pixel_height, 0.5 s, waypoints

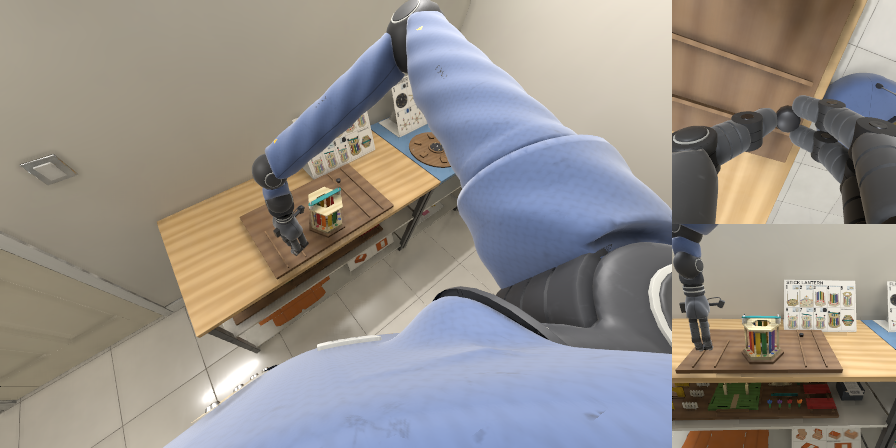R -163 775 438, -1 100 1, 78 1 -63, 12, tips 0 -17 176, 15 17 178, -15 17 178. Base. Head -20 55. Camera 883, 0 82 57, 100 0 0

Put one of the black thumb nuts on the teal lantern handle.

R296224177500404500488t500507498i500494498m500496499 B500500500 E501500
